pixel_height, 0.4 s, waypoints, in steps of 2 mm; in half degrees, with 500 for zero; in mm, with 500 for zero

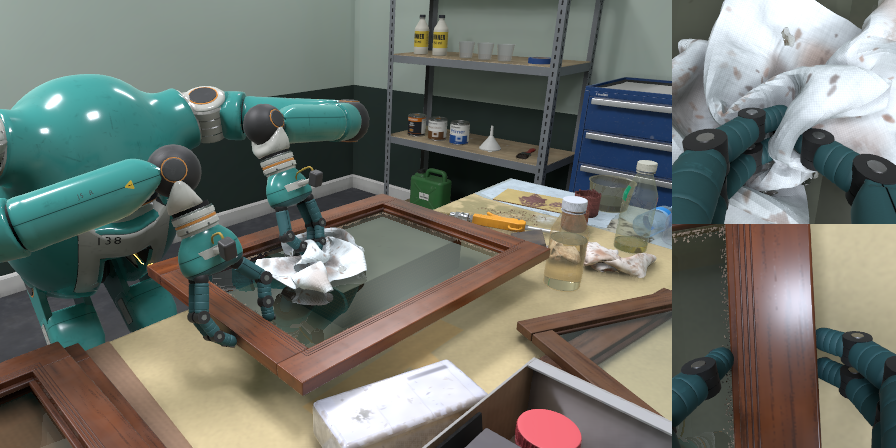R -132 424 676, 37 90 -21, -74 15 -66, 54, tips 0 -44 145, 12 27 146, -12 28 147. L -47 411 911, 34 91 -25, -62 1 -78, 0, tips 0 9 146, 12 -3 148, -12 -4 146. Camera 1304, 0 37 93, 100 0 0

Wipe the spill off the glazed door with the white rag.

R241326440499500501485t500530494i500478493m500477493 L342248452501500500500t500473484i500523487m500520489
